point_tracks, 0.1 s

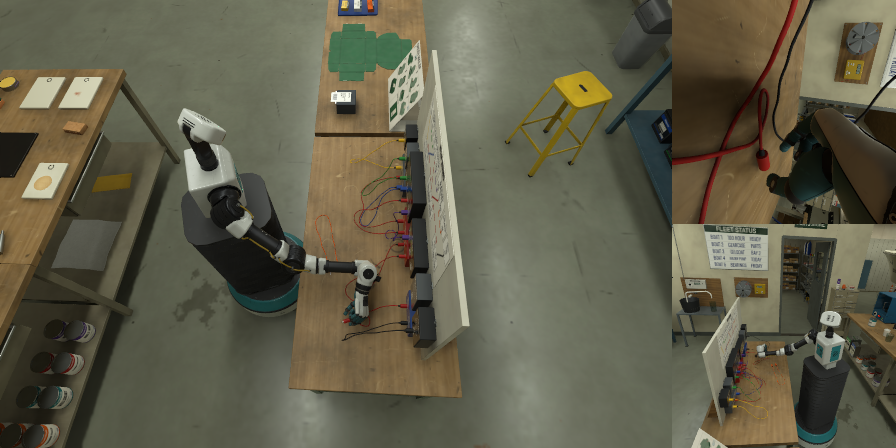R 54 397 1514, -66 61 45, 44 79 -43, 19, tips 15 23 124, 15 70 126, 7 43 74, -10 40 66, -21 39 60. Base. Camera 1562, -5 -47 -88
0: (367.9, 302.8, 1.461)
1: (345.8, 313.2, 1.523)
2: (350.0, 321.5, 1.506)
3: (0.015, 0.023, 0.124)
4: (0.015, 0.070, 0.126)
5: (0.007, 0.043, 0.074)
6: (-0.010, 0.040, 0.066)
7: (-0.021, 0.039, 0.060)
base: (0.000, 0.000, 0.000)

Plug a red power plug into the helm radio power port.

0: (367.7, 303.6, 1.474)
1: (345.9, 313.8, 1.535)
2: (350.0, 322.2, 1.518)
3: (0.016, 0.023, 0.125)
4: (0.016, 0.071, 0.126)
5: (0.007, 0.044, 0.074)
